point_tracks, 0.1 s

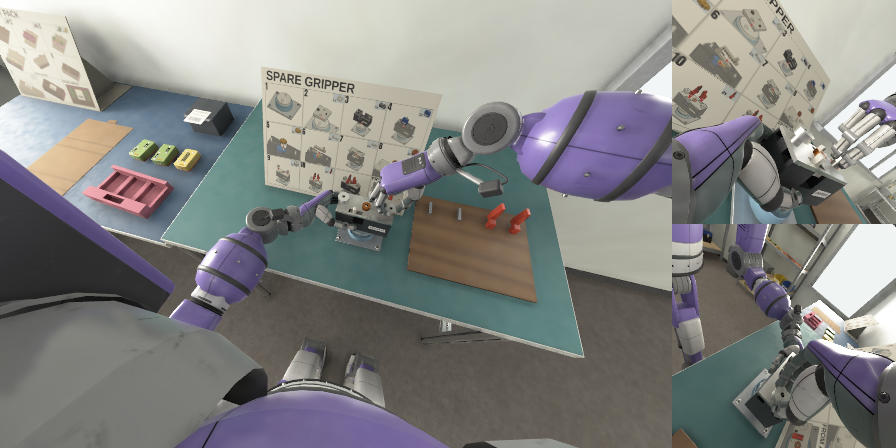R 121 -35 493, 0 48 88, -100 -5 3, 17, tips 15 31 124, 24 62 125, 7 62 124, -10 43 56. L 48 -22 564, 94 34 3, -29 84 -46, 50, tips 16 -14 124, 22 -79 126, 4 -79 125, -12 -79 121. Base. Head 15 61. Camera 1403, 0 -48 -87
0: (405.6, 168.7, 0.387)
1: (399.1, 207.1, 0.492)
2: (382.1, 206.4, 0.493)
3: (0.015, 0.031, 0.124)
4: (0.024, 0.062, 0.125)
5: (0.007, 0.062, 0.124)
6: (-0.010, 0.043, 0.056)
10: (308.8, 197.3, 0.561)
11: (350.4, 225.8, 0.548)
12: (357.5, 202.8, 0.581)
13: (0.016, -0.014, 0.124)
14: (0.022, -0.079, 0.126)
15: (0.004, -0.079, 0.125)
16: (-0.012, -0.079, 0.121)
base: (0.000, 0.000, 0.000)
head: (0.261, 1.065)

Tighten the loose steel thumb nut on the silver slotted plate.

0: (405.9, 168.1, 0.387)
1: (395.4, 206.6, 0.492)
2: (385.5, 206.1, 0.493)
3: (0.018, 0.053, 0.116)
4: (0.022, 0.052, 0.121)
5: (0.006, 0.054, 0.121)
10: (308.8, 197.6, 0.562)
11: (351.1, 223.5, 0.553)
12: (356.7, 205.5, 0.579)
13: (0.016, -0.051, 0.114)
14: (0.021, -0.057, 0.122)
15: (0.004, -0.068, 0.122)
16: (-0.012, -0.075, 0.121)
